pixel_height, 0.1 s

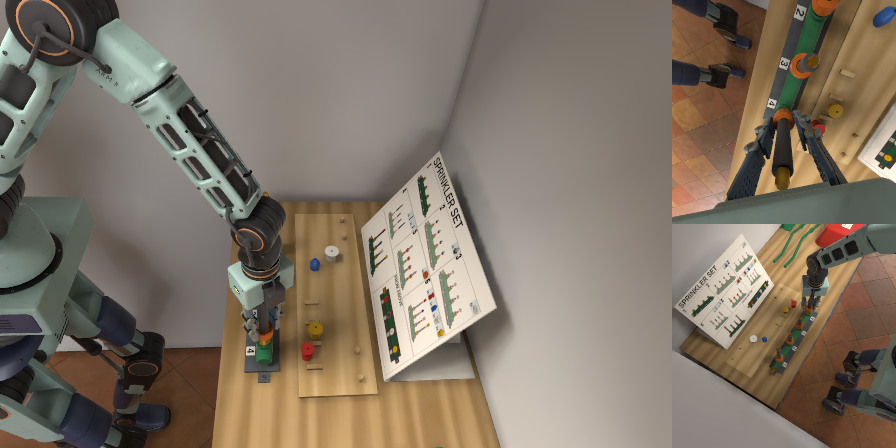R -78 806 492, -1 100 0, 79 1 62, 34. Base. Camera 912, 6 72 69, 100 -8 0

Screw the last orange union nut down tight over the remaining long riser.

R263327096500504499466 B500500500
